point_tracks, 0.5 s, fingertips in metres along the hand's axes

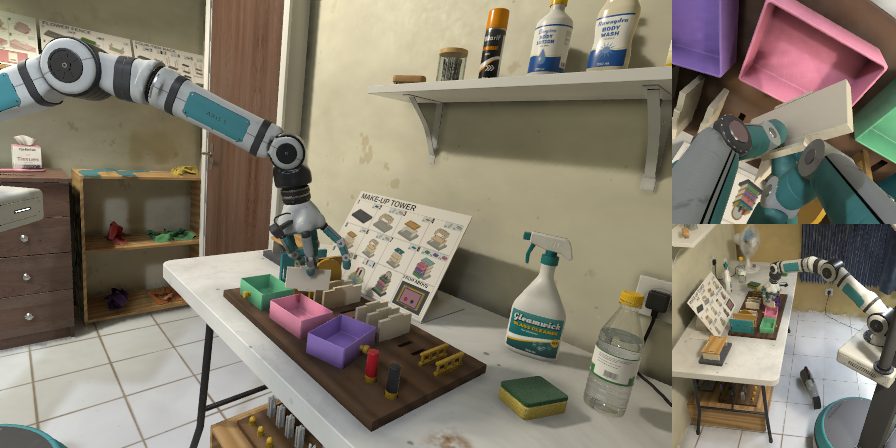R -58 95 846, 15 95 27, -24 -23 94, 7, tips 0 -10 147, -20 7 93, 7 10 148, -7 10 148, -76 -25 147. Base. Camera 1153, 10 -97 -20
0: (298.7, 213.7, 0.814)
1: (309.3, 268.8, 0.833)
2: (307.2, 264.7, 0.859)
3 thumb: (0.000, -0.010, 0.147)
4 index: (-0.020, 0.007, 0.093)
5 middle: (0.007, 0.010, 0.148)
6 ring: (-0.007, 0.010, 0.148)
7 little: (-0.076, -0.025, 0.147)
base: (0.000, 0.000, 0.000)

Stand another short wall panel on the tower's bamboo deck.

0: (298.6, 213.5, 0.814)
1: (308.9, 268.0, 0.837)
2: (307.3, 264.9, 0.856)
3 thumb: (0.000, -0.004, 0.144)
5 middle: (0.005, 0.006, 0.146)
6 ring: (-0.005, 0.005, 0.146)
base: (0.103, 0.102, -0.071)
